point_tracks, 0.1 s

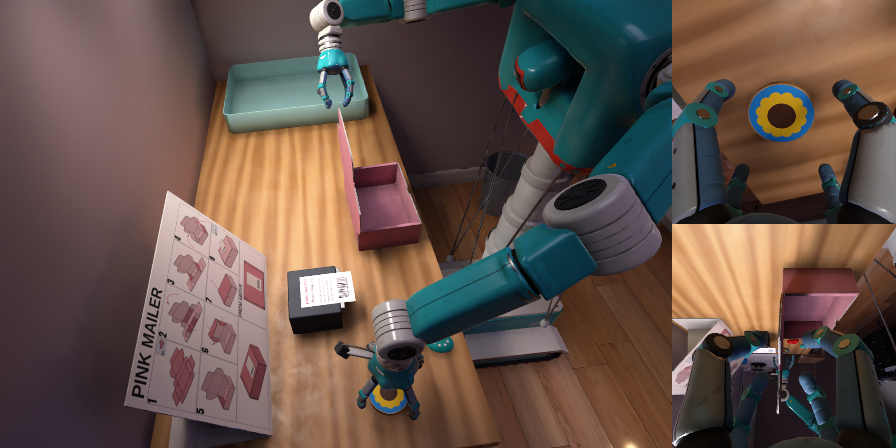R 4 -325 1034, 13 98 15, 75 0 -66, 49, tips 0 -31 124, 32 0 123, 0 32 124, -32 0 123. L 102 296 725, 6 66 75, -53 -61 59, 115, tips 0 64 123, 65 0 124, 0 -64 124, -64 0 124. Base. Camera 795, -6 -66 -75
0: (330.4, 53.3, 1.015)
1: (326.7, 103.2, 1.057)
2: (346.4, 97.9, 1.011)
3: (0.000, -0.031, 0.124)
4: (0.032, 0.000, 0.123)
5: (0.000, 0.032, 0.124)
6: (-0.032, 0.000, 0.123)
10: (393.1, 355.5, 0.635)
11: (369.0, 352.6, 0.765)
12: (413.6, 414.6, 0.685)
13: (0.000, 0.064, 0.123)
14: (0.065, 0.000, 0.124)
15: (0.000, -0.064, 0.124)
16: (-0.064, 0.000, 0.124)
base: (0.000, 0.000, 0.000)

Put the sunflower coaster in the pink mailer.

0: (330.3, 53.4, 1.016)
1: (326.6, 103.3, 1.057)
2: (346.4, 98.0, 1.011)
6: (-0.031, 0.000, 0.123)
10: (393.1, 356.5, 0.637)
11: (369.0, 353.5, 0.766)
12: (413.5, 415.3, 0.687)
13: (0.000, 0.063, 0.123)
15: (0.000, -0.065, 0.123)
